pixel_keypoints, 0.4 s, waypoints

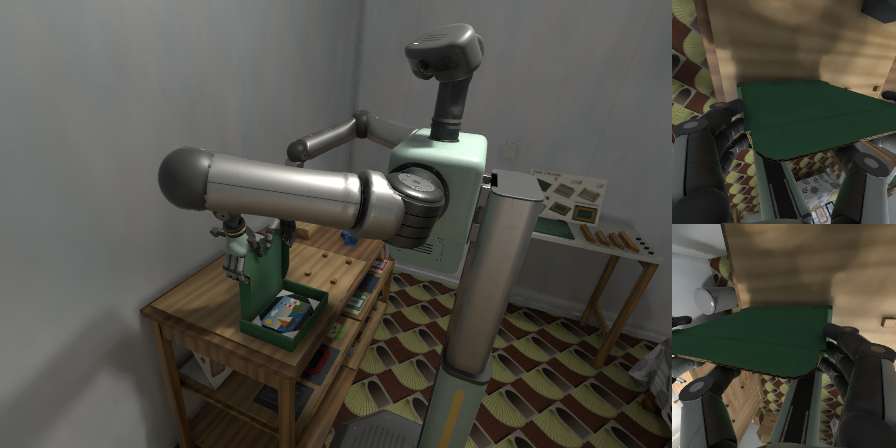R -199 65 1124, -21 97 14, 35 -5 93, 90, tips 0 -55 145, 23 51 147, 0 52 147, -23 49 147. L -261 125 999, 7 72 69, 43 -64 63, 86, tips 0 53 145, 23 -51 147, 0 -51 146, -23 -49 147. Base. Camera 798, 6 -90 -43

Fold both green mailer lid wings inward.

R453474536436517508448526495t500502500i500500500m500490501r500502499 L392532471420538477405577510t500501500i500500500m500514501r500498500 B500499500
